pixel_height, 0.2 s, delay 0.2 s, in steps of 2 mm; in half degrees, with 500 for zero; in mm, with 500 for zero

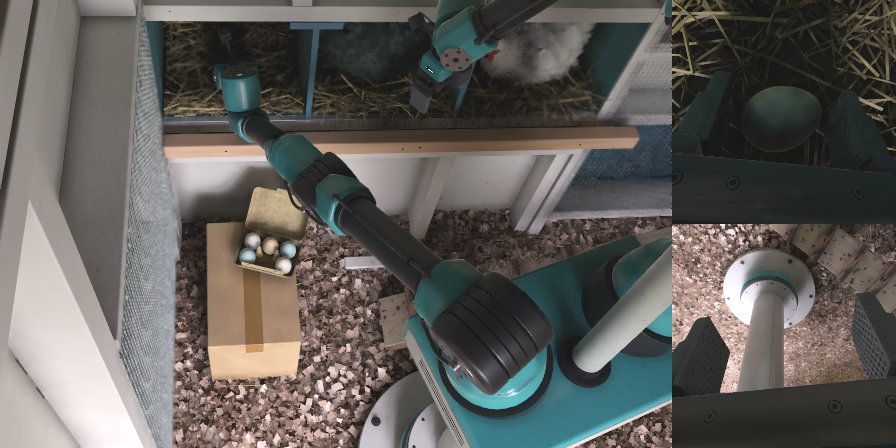R 294 1029 969, 0 100 0, 73 0 69, 94. L -127 1309 1269, -18 51 84, 98 0 20, 71. Camera 1929, 8 84 53, 100 -9 0

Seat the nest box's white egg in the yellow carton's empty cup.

R437090450 L232066308501500501496
